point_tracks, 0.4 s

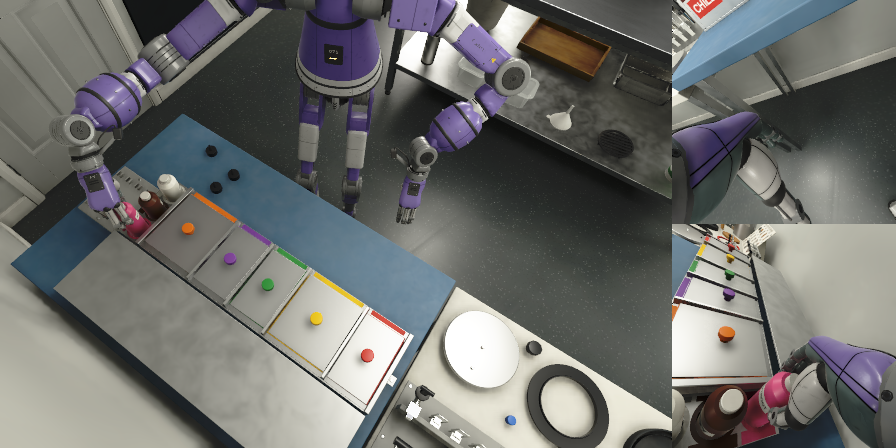R -532 -30 999, -3 46 89, 35 84 -43, 41, tips 16 20 124, 24 76 125, 6 76 125, -10 43 56. L 221 -69 1323, 1 22 98, 17 -96 21, 96, tips 15 12 123, 21 -106 124, 4 -106 125, -13 -107 122. Base. Camera 1894, 3 -45 -89
0: (99.9, 184.7, 0.893)
1: (121.9, 201.0, 1.013)
2: (124.8, 221.1, 0.986)
3: (0.016, 0.020, 0.124)
4: (0.024, 0.076, 0.125)
5: (0.006, 0.076, 0.125)
6: (-0.010, 0.043, 0.056)
10: (407.7, 191.7, 1.206)
11: (403.8, 185.8, 1.336)
12: (399.3, 219.0, 1.311)
13: (0.015, 0.012, 0.123)
14: (0.021, -0.106, 0.124)
15: (0.004, -0.106, 0.125)
16: (-0.013, -0.107, 0.122)
base: (0.000, 0.000, 0.000)

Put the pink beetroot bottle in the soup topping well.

0: (107.0, 192.5, 0.924)
1: (127.8, 209.7, 1.040)
2: (130.1, 224.8, 1.020)
3: (0.017, 0.042, 0.119)
4: (0.023, 0.065, 0.123)
5: (0.006, 0.066, 0.123)
10: (407.8, 191.7, 1.206)
11: (403.8, 185.8, 1.336)
12: (399.3, 219.0, 1.311)
